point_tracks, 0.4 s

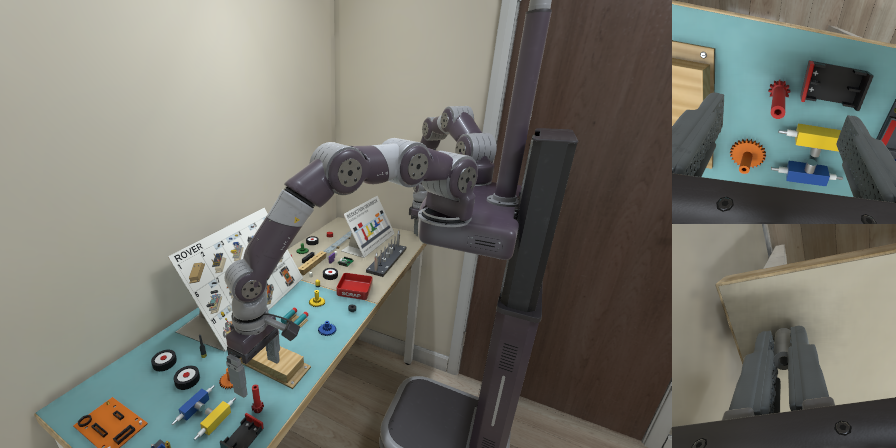R 391 33 1635, 1 92 38, -49 34 -80, 13. L -165 311 718, 1 92 39, -50 34 -80, 90. Base. Camera 684, -1 -92 -38
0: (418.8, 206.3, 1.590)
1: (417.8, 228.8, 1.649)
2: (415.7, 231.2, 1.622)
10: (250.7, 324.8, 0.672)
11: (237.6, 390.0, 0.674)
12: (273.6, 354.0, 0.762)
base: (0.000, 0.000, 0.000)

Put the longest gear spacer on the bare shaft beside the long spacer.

0: (419.3, 200.8, 1.580)
1: (417.9, 224.1, 1.634)
2: (416.6, 225.5, 1.618)
10: (250.6, 324.8, 0.672)
11: (237.6, 390.0, 0.674)
12: (273.6, 354.0, 0.762)
